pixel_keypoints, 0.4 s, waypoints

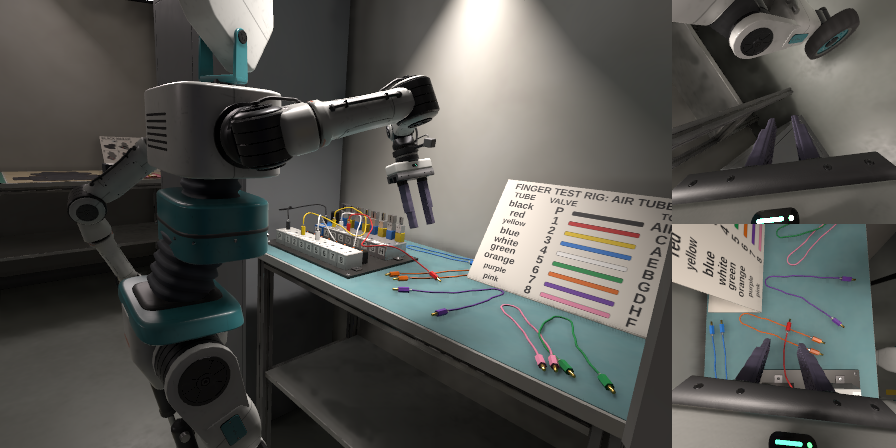R 232 -6 1074, 23 97 -1, -84 19 -51, 50. L -504 399 1298, 46 83 31, -86 50 -5, 30. Base. Camera 1207, 5 -98 -21

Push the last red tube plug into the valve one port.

R578460495608513463592519453 L325639500 B500500500
